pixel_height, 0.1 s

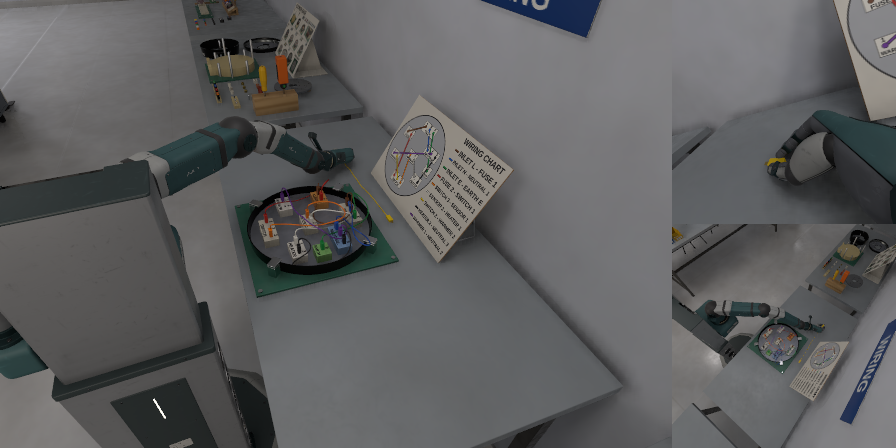R 17 755 1293, -10 49 87, 99 0 11, 2, tips 17 35 125, 16 58 125, 7 44 67. Base. Camera 766, 0 65 76, 100 0 0

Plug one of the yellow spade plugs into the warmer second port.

R340154008503501500498t499506498i501495498m500500500 B500500500
